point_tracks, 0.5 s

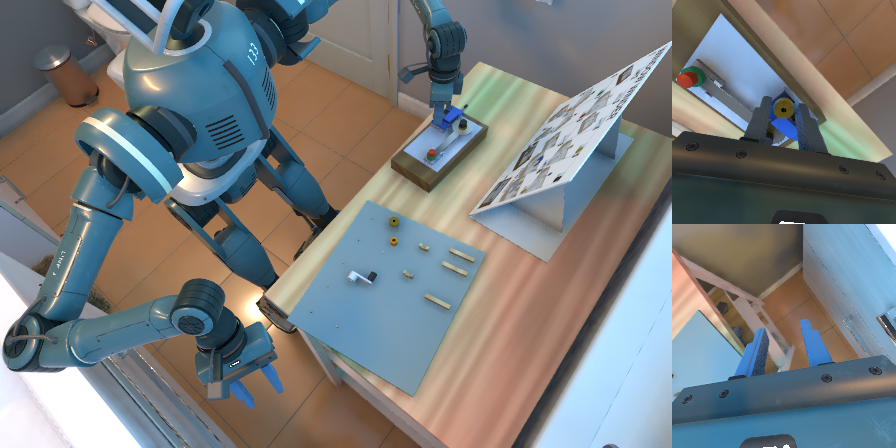R -119 274 713, 33 77 54, -89 45 -10, 41. L 250 -270 1071, 11 50 86, 17 -86 48, 31. Base. Camera 894, -12 -50 -86
0: (227.6, 345.6, 0.648)
1: (278.7, 382.1, 0.716)
2: (245.1, 400.3, 0.710)
10: (442.0, 73.8, 0.969)
11: (437.8, 105.2, 1.084)
12: (436.7, 120.5, 1.059)
base: (0.000, 0.000, 0.000)

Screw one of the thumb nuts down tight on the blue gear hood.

0: (227.6, 345.7, 0.648)
1: (278.6, 382.2, 0.716)
2: (245.1, 400.3, 0.711)
10: (441.8, 74.1, 0.969)
11: (428.1, 109.2, 1.081)
12: (446.5, 116.8, 1.062)
